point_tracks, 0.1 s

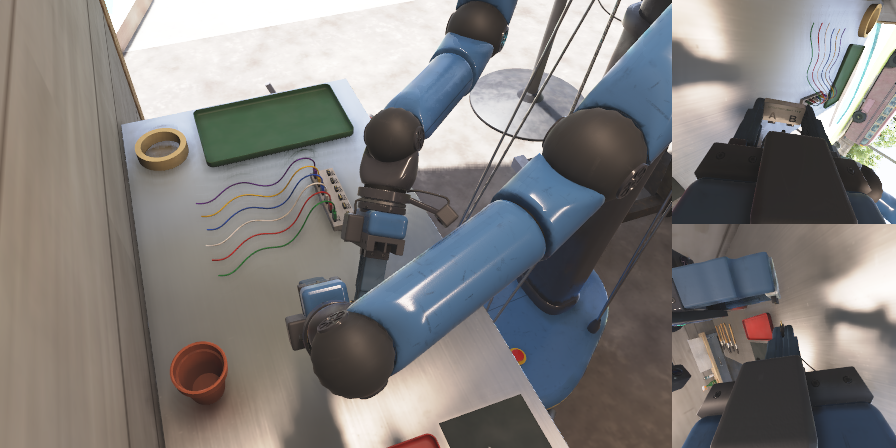R 40 105 731, -16 99 5, -18 -8 98, 4. L -26 109 709, -18 -3 98, -20 -98 -7, 54. Camera 729, 0 -65 -76
0: (379.9, 212.8, 0.724)
1: (367.1, 303.4, 0.719)
2: (363.0, 299.4, 0.742)
10: (331.4, 327.9, 0.591)
11: (309.3, 279.7, 0.706)
12: (320.6, 334.7, 0.712)

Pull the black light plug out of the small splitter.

0: (379.1, 204.3, 0.727)
1: (367.1, 293.7, 0.731)
2: (363.1, 289.7, 0.750)
10: (333.4, 321.7, 0.599)
11: (313.6, 287.3, 0.718)
12: (323.8, 335.0, 0.717)
